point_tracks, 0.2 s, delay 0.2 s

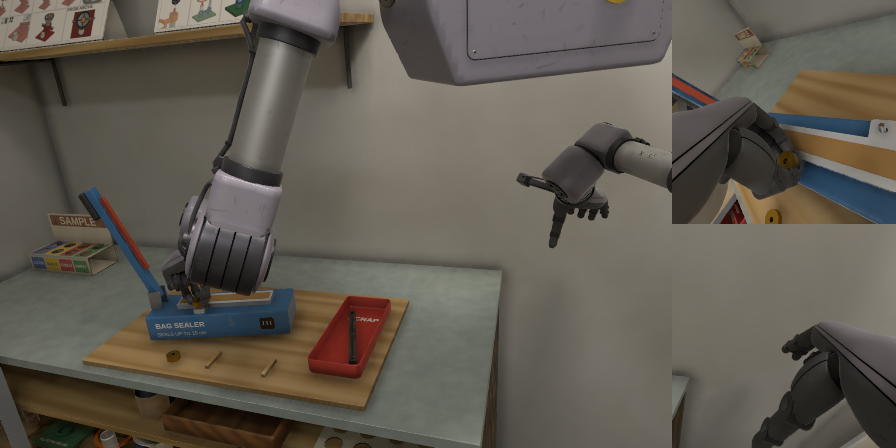R 470 4 1025, 10 76 64, 65 -54 54, 96, tips 15 -12 123, 26 105 124, 5 106 125, -16 106 122, -40 102 103. L -282 153 1031, 8 94 33, 71 18 -68, 19, tips 16 -30 124, 22 -63 125, 5 -64 125, -12 -42 56, -28 -39 51. Base. Camera 570, -9 -94 -34
0: (576.3, 177.1, 0.949)
1: (552.4, 240.9, 0.994)
2: (575.5, 210.4, 1.056)
3: (0.015, -0.012, 0.123)
4: (0.026, 0.105, 0.124)
5: (0.005, 0.106, 0.125)
6: (-0.016, 0.106, 0.122)
7: (-0.040, 0.102, 0.103)
10: (187.4, 243.6, 0.991)
11: (203.1, 300.1, 1.018)
12: (193.2, 294.8, 1.044)
13: (0.016, -0.030, 0.124)
14: (0.022, -0.063, 0.125)
15: (0.005, -0.064, 0.125)
16: (-0.012, -0.042, 0.056)
17: (-0.028, -0.039, 0.051)
base: (0.000, 0.000, 0.000)

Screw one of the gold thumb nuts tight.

0: (576.3, 177.2, 0.948)
1: (552.3, 240.9, 0.994)
2: (575.5, 210.4, 1.056)
10: (186.1, 244.3, 0.989)
11: (195.6, 301.0, 1.017)
12: (199.1, 295.3, 1.040)
13: (0.016, -0.044, 0.119)
14: (0.021, -0.055, 0.122)
15: (0.005, -0.057, 0.123)
16: (-0.012, -0.042, 0.055)
17: (-0.027, -0.039, 0.051)
